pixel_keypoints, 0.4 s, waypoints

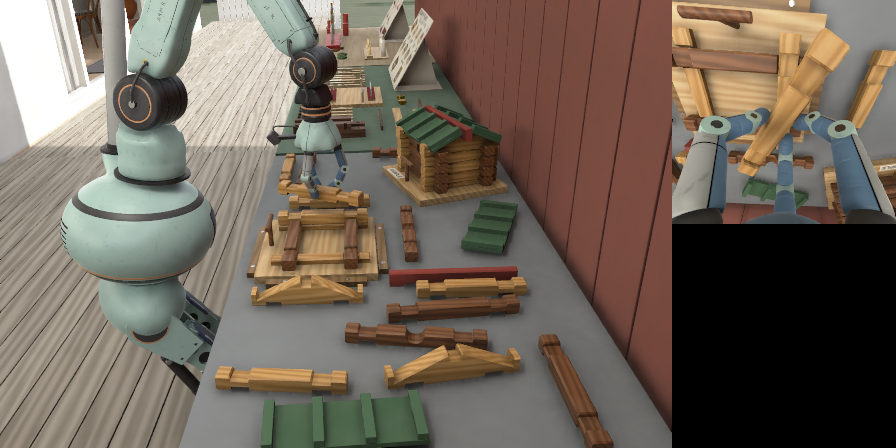R -31 -76 1294, 5 90 43, 46 -40 79, 26, tips 0 -26 146, 13 11 145, -15 11 144. Base. Camera 604, -5 -90 -43

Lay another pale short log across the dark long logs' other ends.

R478393411481486414482477409t500509497i496494497m503496498 B500500500
